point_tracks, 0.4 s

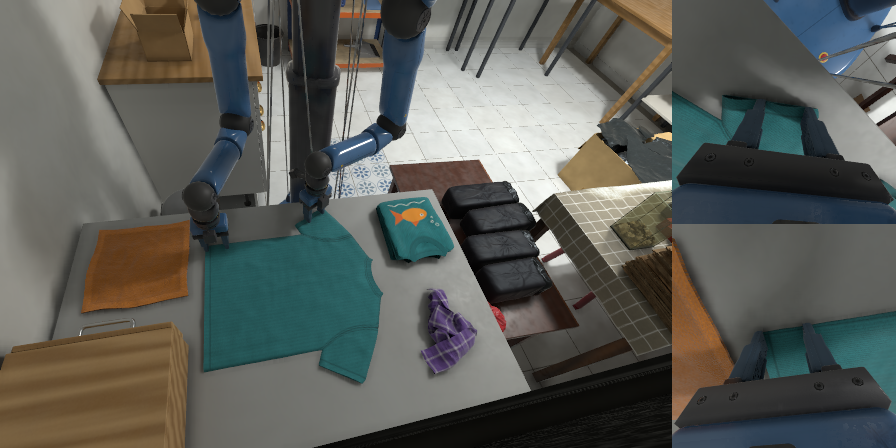R -361 62 1006, -10 58 81, 97 -12 21, 48. L -72 -35 1111, -10 58 81, 73 -51 46, 48. Base. Camera 900, 10 -58 -81
0: (207.1, 220.2, 0.909)
1: (203.5, 245.2, 0.999)
2: (227.1, 242.2, 1.013)
10: (315.1, 188.7, 1.014)
11: (320.9, 207.6, 1.126)
12: (305.5, 217.7, 1.095)
base: (0.000, 0.000, 0.000)

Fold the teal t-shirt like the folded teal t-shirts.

0: (207.4, 221.0, 0.912)
1: (205.0, 245.7, 1.002)
2: (226.1, 243.0, 1.015)
10: (315.1, 189.5, 1.016)
11: (320.0, 208.8, 1.127)
12: (306.3, 217.9, 1.099)
